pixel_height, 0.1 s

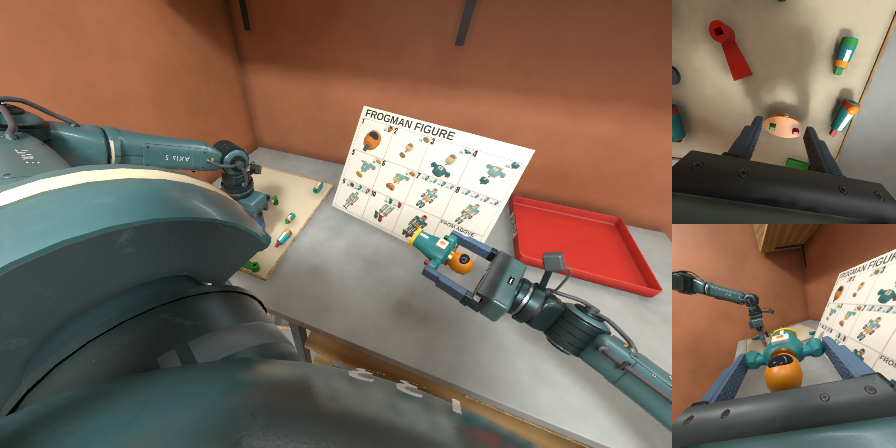R 200 373 307, -75 -5 66, 66 -1 75, 102. L -224 487 487, 0 100 -1, 89 0 -46, 57. Base. Head 47 44. Camera 527, 0 69 72, 100 0 0

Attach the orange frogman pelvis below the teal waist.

R443253154500500500490 L251228041500500500460 B500500500
